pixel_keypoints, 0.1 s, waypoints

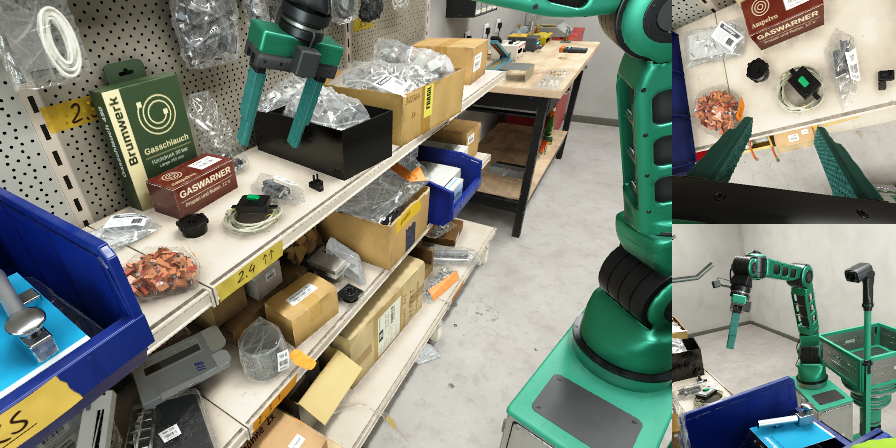R -107 -141 663, -34 74 57, 81 -8 59, 79. Camera 418, -6 -85 -53

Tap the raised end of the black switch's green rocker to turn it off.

R430302623407393645420394577
